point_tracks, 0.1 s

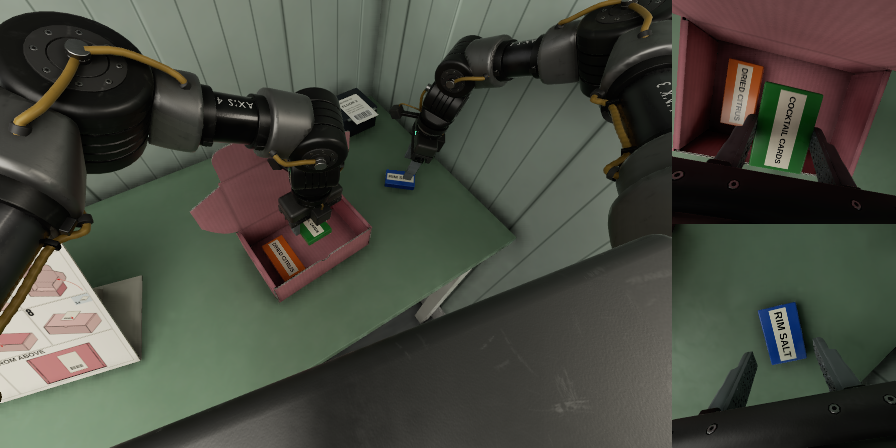R 189 -154 828, -18 50 85, 17 -84 52, 64. L -56 -6 672, -10 40 91, 81 -49 31, 57. Base. Head -20 58. Camera 690, 0 -53 -85
0: (427.5, 129.2, 0.726)
1: (407.2, 175.9, 0.806)
2: (408.7, 152.1, 0.850)
10: (310.1, 192.2, 0.562)
11: (323.5, 211.4, 0.684)
12: (292.6, 229.4, 0.660)
base: (0.000, 0.000, 0.000)
head: (-0.354, 1.011)

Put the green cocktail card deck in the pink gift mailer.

0: (427.8, 129.3, 0.727)
1: (407.5, 176.0, 0.807)
2: (409.0, 152.2, 0.851)
10: (311.0, 195.5, 0.571)
11: (322.8, 214.5, 0.692)
12: (294.7, 231.0, 0.669)
head: (-0.352, 1.011)
